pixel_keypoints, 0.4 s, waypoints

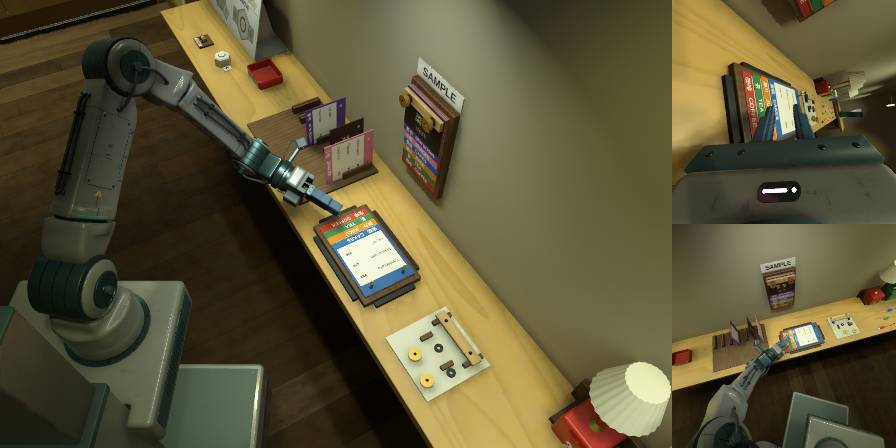R -1 -35 1189, 85 53 0, 12 -19 -97, 26. Base. Camera 984, -1 -61 -79

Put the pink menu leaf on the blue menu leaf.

R441425487489447509492450510 B500500500
